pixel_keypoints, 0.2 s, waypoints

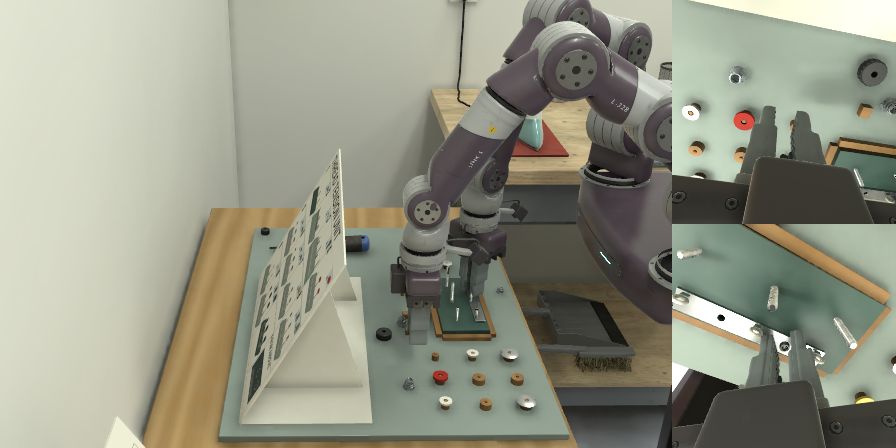R 246 112 1442, -2 90 44, -62 -35 70, 13. L 127 169 1247, -1 90 44, -1 -44 90, 17. Base. Camera 781, 0 -90 -44

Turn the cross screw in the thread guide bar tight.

R640503499643594504625587496 B500500500
